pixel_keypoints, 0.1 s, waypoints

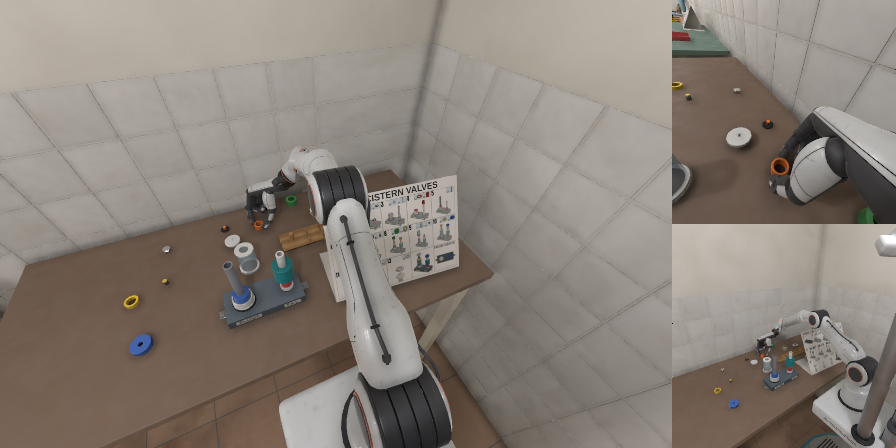R -285 -7 1005, -19 90 39, -89 -33 32, 16, tips 22 39 177, 22 91 178, 9 62 106, -14 57 94, -31 55 85. Base. Camera 737, 0 -70 -71

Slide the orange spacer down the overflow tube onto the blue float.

R423439472422488475419485471t501509498i501491497m500500494r500500497l501501496 B500500500
